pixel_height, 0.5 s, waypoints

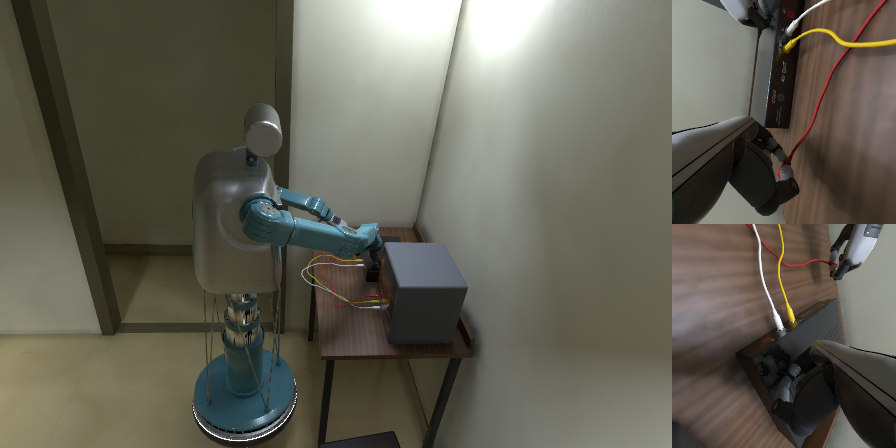R 286 1088 1466, 52 81 -28, -9 38 92, 0, tips 17 39 106, 20 48 107, 7 45 63. L 115 1110 1757, 16 84 51, -95 -1 30, 1, tips 18 -35 106, 18 -57 108, 6 -45 64. Base. Camera 1149, 4 51 86, 100 -8 0

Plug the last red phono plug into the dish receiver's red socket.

R380270052498500500501t503516491i502489492m500500500 L345237071520538499499t501493497i501507496m500500499 B500500500
